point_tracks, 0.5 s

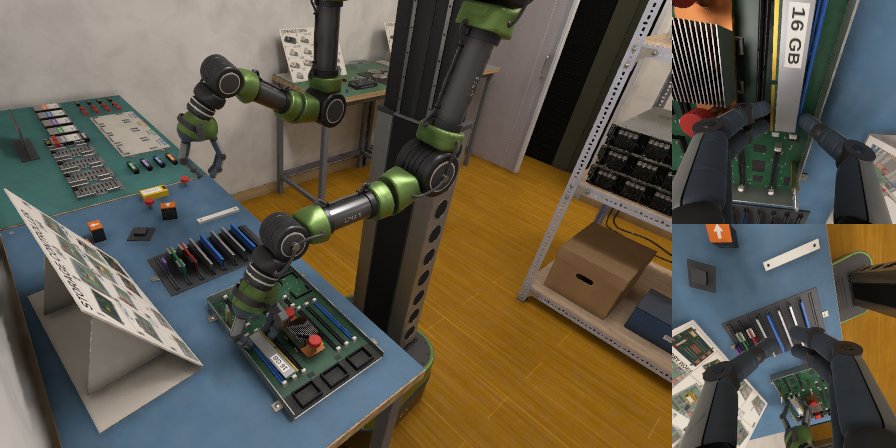R -323 -131 1015, -3 81 59, 91 -23 36, 13, tips 0 -16 145, 12 15 147, -12 15 147. L -158 230 842, -5 81 58, -74 36 -57, 32, tips 0 25 145, 12 -23 146, -12 -24 146. Base. Camera 702, 7 -82 -57
0: (196.1, 124.1, 0.945)
1: (197.6, 171.5, 1.009)
2: (211.3, 169.0, 1.021)
3: (0.000, -0.016, 0.145)
4: (0.012, 0.015, 0.147)
5: (-0.012, 0.015, 0.147)
10: (254.2, 293.3, 0.772)
11: (247.1, 341.5, 0.828)
12: (268.3, 328.5, 0.857)
13: (0.000, 0.025, 0.145)
14: (0.012, -0.023, 0.146)
15: (-0.012, -0.024, 0.146)
base: (0.000, 0.000, 0.000)

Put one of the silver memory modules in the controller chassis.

0: (196.1, 124.1, 0.945)
1: (197.7, 171.5, 1.009)
2: (211.2, 169.0, 1.021)
3: (0.000, -0.015, 0.145)
4: (0.012, 0.014, 0.147)
5: (-0.012, 0.014, 0.147)
10: (255.0, 294.0, 0.774)
11: (252.0, 339.4, 0.835)
12: (264.9, 331.4, 0.853)
13: (0.000, 0.017, 0.144)
14: (0.012, -0.017, 0.145)
15: (-0.012, -0.018, 0.146)
